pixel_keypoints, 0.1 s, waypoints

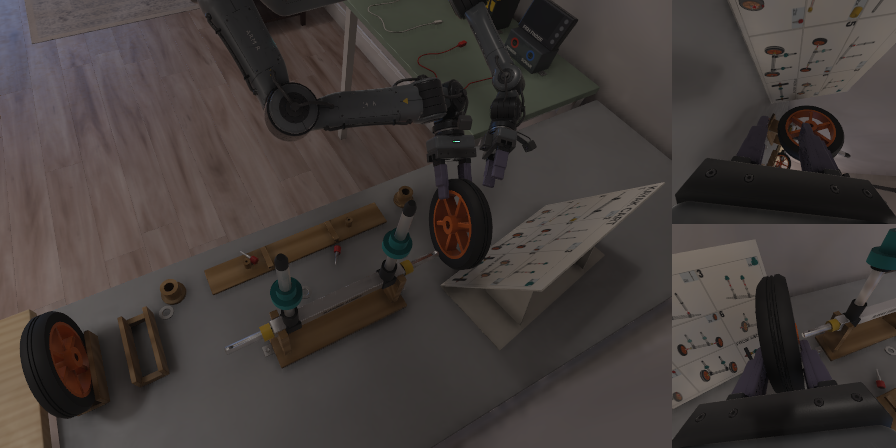R 262 -69 865, 9 100 -2, -96 8 -25, 44. L 403 -117 1006, -28 92 -28, 4 -28 -96, 44. Base. Camera 885, 4 -54 -84

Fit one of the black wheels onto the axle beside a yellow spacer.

R614389493630469485608470487 L663370500 B500500500
